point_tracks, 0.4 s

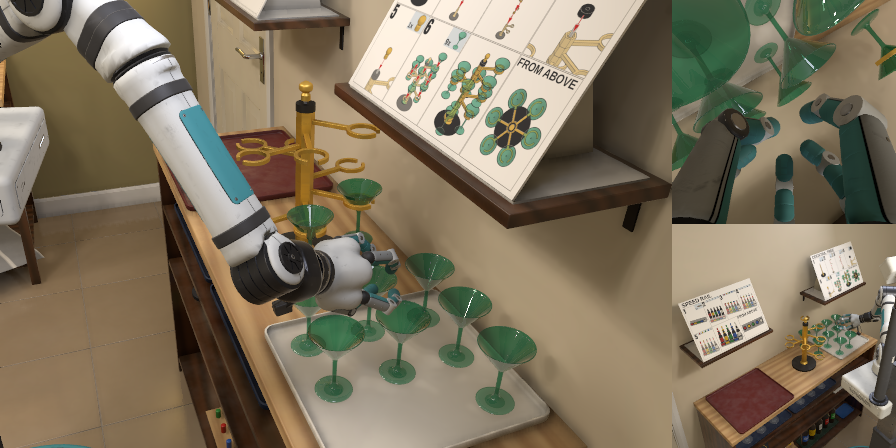R 60 80 986, 57 10 82, 37 -92 -14, 30, tips 0 -20 146, 35 -11 146, 14 20 147, -14 20 147, -35 -11 147. Base. Camera 1587, 4 -87 -49
0: (329.5, 272.7, 0.888)
1: (368.7, 290.9, 0.989)
2: (381.2, 260.7, 0.983)
3: (0.000, -0.020, 0.146)
4: (0.035, -0.011, 0.146)
5: (0.014, 0.020, 0.147)
6: (-0.014, 0.020, 0.147)
7: (-0.035, -0.011, 0.147)
base: (0.000, 0.000, 0.000)

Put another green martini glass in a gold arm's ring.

0: (377.1, 306.6, 0.843)
1: (420.6, 326.1, 0.936)
2: (435.4, 295.3, 0.928)
4: (0.035, -0.012, 0.146)
6: (-0.014, 0.020, 0.146)
7: (-0.035, -0.012, 0.147)
